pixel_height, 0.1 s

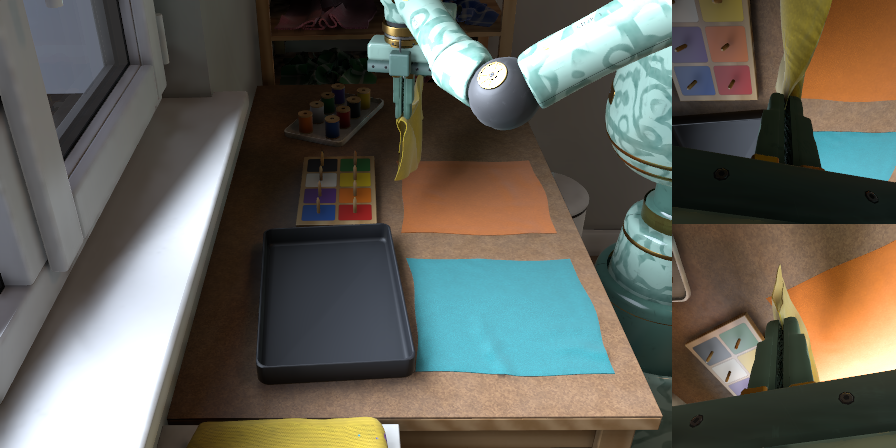R 148 527 1346, -1 100 0, 96 1 -27, 2. L 99 526 1156, 1 100 -1, 97 -1 -26, 3. Base. Camera 715, -1 54 84, 100 3 0

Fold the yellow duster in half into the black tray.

R421067189500500500501 L403109190500500500502 B499551554
